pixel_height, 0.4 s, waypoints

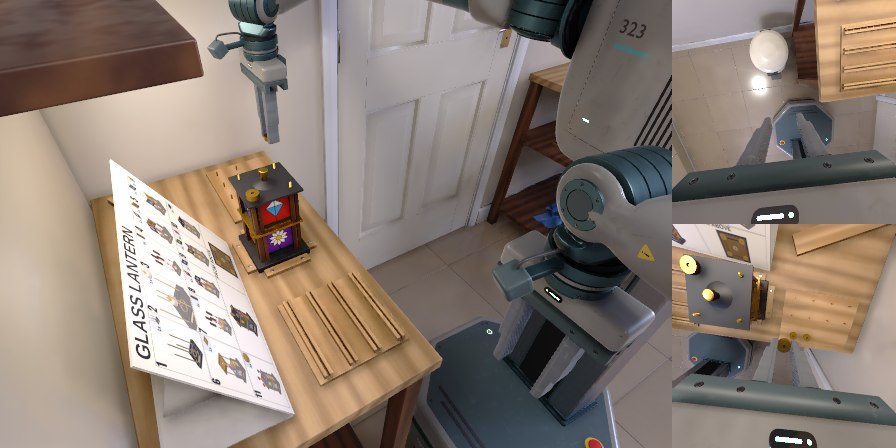R -145 428 784, -1 100 0, -51 0 86, 22. L 224 451 251, 0 100 0, -50 0 86, 46. Base. Camera 630, 0 66 75, 100 1 0

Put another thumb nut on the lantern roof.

R280144234500500500492 L522365178 B500500500
